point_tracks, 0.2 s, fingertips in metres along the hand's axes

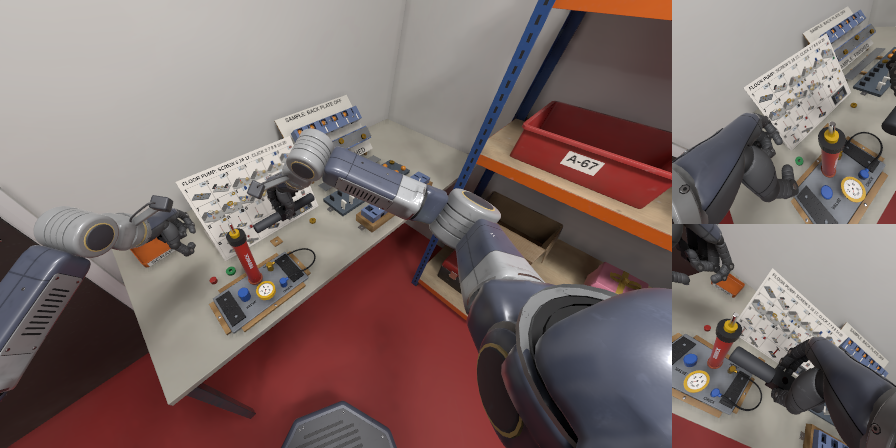R -131 -34 634, 0 67 74, -67 -55 50, 20, tips 15 28 124, 24 63 126, 6 63 125, -10 41 56, -21 41 51. L -340 40 600, 32 55 77, 34 69 -64, 20, tips 17 -23 107, 17 -71 108, 6 -44 74, -10 -40 66, -22 -39 59. Base. Camera 1498, 0 -67 -74
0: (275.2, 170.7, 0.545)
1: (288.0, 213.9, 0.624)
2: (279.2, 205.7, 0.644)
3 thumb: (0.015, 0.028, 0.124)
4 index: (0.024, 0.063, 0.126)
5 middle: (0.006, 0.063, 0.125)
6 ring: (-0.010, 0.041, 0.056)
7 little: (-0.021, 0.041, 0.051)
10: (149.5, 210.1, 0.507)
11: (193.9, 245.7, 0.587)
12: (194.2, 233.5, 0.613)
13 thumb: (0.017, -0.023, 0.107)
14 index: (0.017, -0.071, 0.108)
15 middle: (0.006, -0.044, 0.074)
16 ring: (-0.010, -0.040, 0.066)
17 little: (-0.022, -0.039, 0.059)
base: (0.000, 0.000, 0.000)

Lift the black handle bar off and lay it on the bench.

0: (291.8, 183.1, 0.582)
1: (300.4, 220.9, 0.665)
2: (294.8, 215.9, 0.677)
3 thumb: (0.018, 0.059, 0.112)
4 index: (0.021, 0.046, 0.120)
5 middle: (0.005, 0.047, 0.119)
6 ring: (-0.011, 0.043, 0.056)
10: (170.9, 204.5, 0.524)
11: (211.2, 239.6, 0.605)
12: (210.7, 228.0, 0.630)
16 ring: (-0.010, -0.040, 0.067)
17 little: (-0.021, -0.039, 0.059)
